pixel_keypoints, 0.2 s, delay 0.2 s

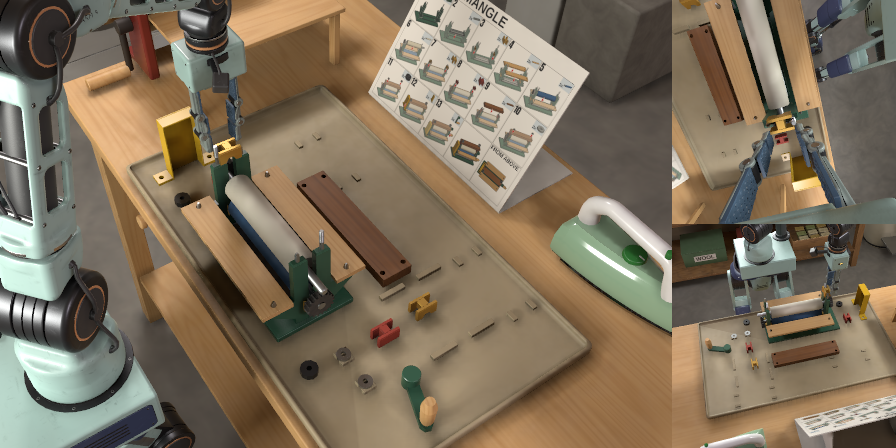R -191 -151 1325, 0 66 75, -83 42 -37, 39. Base. Camera 1112, 0 -66 -75

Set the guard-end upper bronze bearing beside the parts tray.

R381238500402319499375335501 B500500500
